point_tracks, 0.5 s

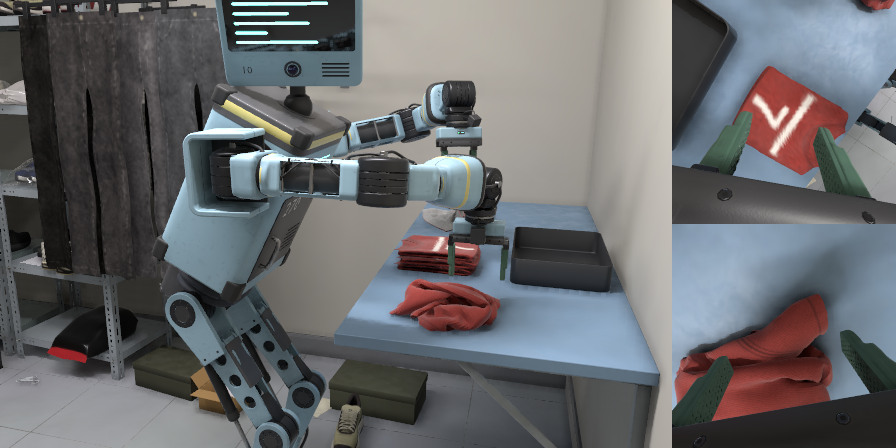R 321 110 1415, 1 97 24, 96 6 -27, 102. L 322 -129 1624, 2 100 7, -100 2 -5, 59. Base. Camera 1361, 0 -97 -25
0: (478.4, 220.1, 1.386)
1: (448.8, 269.1, 1.431)
2: (503.6, 273.5, 1.398)
10: (457.7, 127.3, 1.615)
11: (443.0, 173.8, 1.622)
12: (472.9, 173.2, 1.626)
base: (0.000, 0.000, 0.000)

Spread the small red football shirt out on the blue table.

0: (478.1, 234.8, 1.394)
1: (458.4, 284.1, 1.432)
2: (493.1, 287.1, 1.411)
10: (457.7, 127.3, 1.615)
11: (443.0, 173.9, 1.621)
12: (472.9, 173.3, 1.626)
